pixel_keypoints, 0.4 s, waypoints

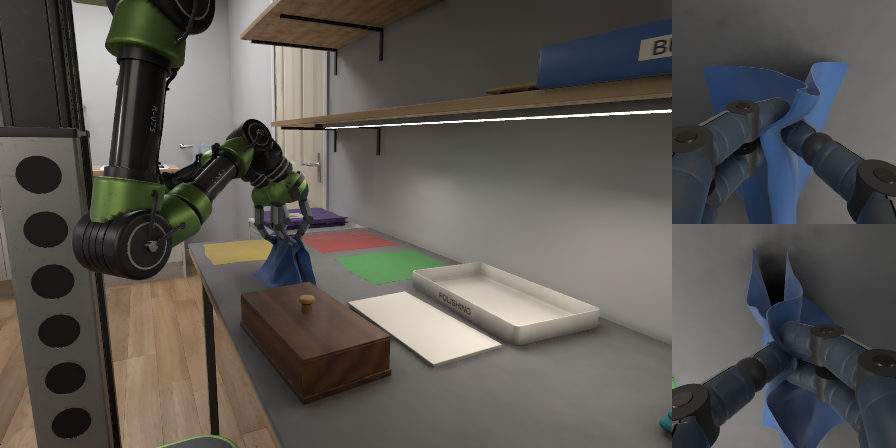R -94 33 940, 10 97 24, -91 18 -36, 0, tips 0 -4 145, 12 6 147, -12 7 145. L -164 34 1100, 8 97 23, 91 -16 37, 0, tips 0 6 146, 12 -5 147, -12 -6 147. Base. Camera 1147, 1 -98 -20

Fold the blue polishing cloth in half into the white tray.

R458420501474495506466499506t500523486i500480490m500485493 L436419496446486497439488497t500474484i500520489m500521489 B500500500
